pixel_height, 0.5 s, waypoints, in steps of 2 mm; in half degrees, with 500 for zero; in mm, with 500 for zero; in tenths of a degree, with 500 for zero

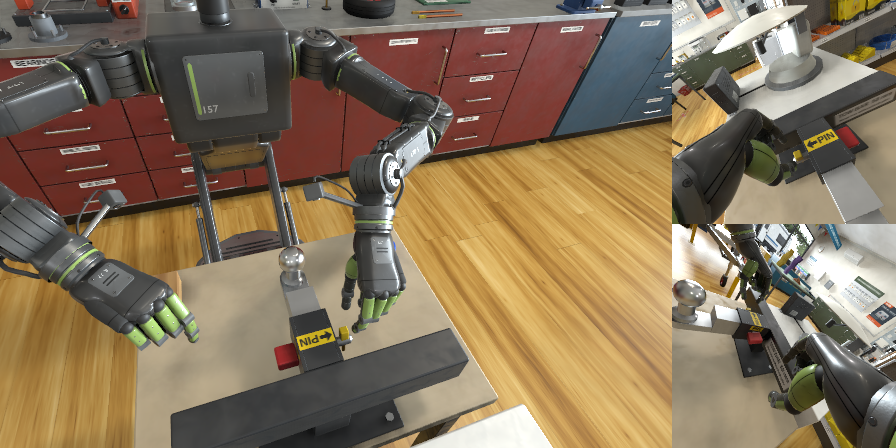R -209 496 271, 29 95 -12, 88 -31 -35, 32, tips 15 14 124, 15 80 125, 6 43 74, -10 40 66, -21 39 59. L 50 516 319, -24 95 -20, -32 12 94, 18, tips 15 -24 124, 15 -70 125, 6 -44 74, -10 -40 66, -21 -39 60. Base. Camera 1427, 3 70 71, 100 -5 0

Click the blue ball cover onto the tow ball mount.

R174329466t500500500i500500500m500500501r500500500l500499500 L364280476500500500522t500515500i500486500m500500500l500500500 B500500500
